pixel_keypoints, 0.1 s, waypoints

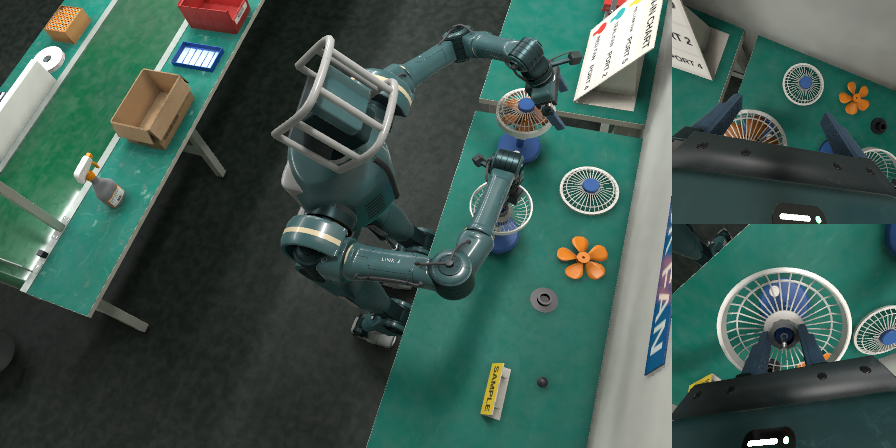R 426 -44 1396, 20 43 88, 62 -75 24, 38. L 574 -300 1373, 65 44 62, -23 89 -39, 110. Base. Camera 1463, -20 -44 -88

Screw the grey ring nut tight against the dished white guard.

R666441501653476509672474493 L703281500721355500724293500 B501500500
